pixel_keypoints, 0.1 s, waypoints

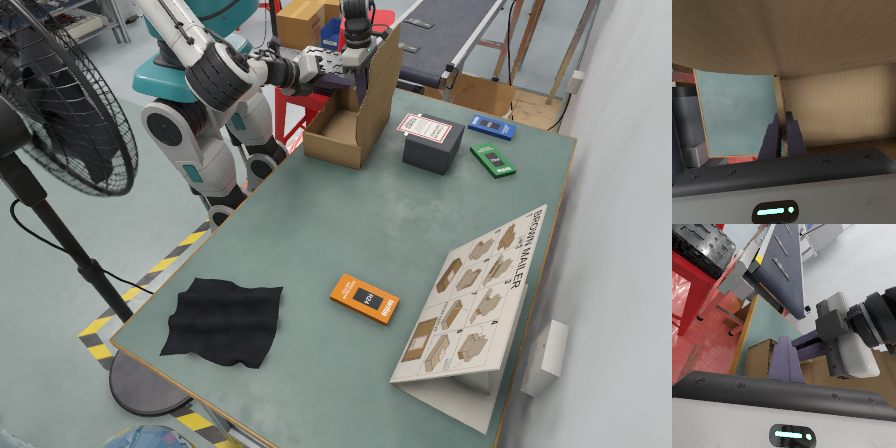R 23 -379 1105, 77 -9 63, 61 -18 -77, 0. L 79 -332 1133, 13 69 71, -39 70 -60, 9. Base. Camera 1390, 0 -66 -75

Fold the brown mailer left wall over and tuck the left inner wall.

R472268484505282487510277487 L524260504526325506528320501 B500500500
